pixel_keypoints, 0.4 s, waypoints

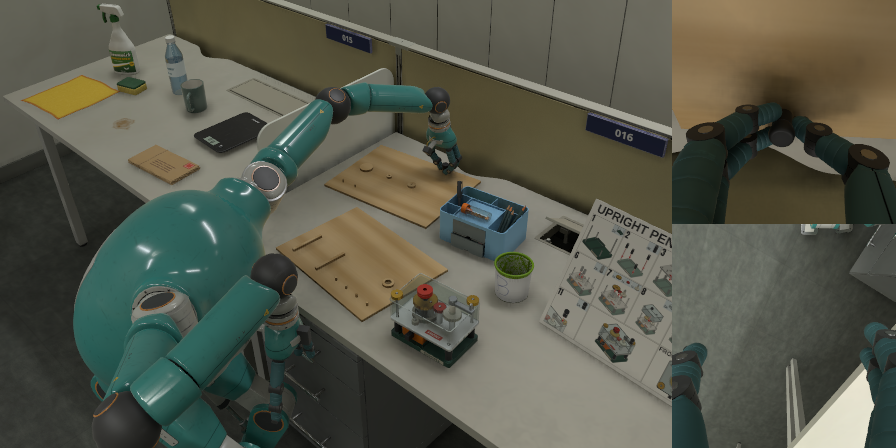R -78 269 1284, 7 80 59, 28 -58 76, 126, tips 0 -75 146, 12 74 147, -12 74 147. L 314 -165 2153, 19 70 69, -76 -34 56, 8, tips 0 14 145, 12 -10 146, -12 -12 146. Base. Camera 1196, -7 -80 -59

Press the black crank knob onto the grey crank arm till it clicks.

R446657500 L603357495604404494610407497t500494498i500504498m500505498 B500500500
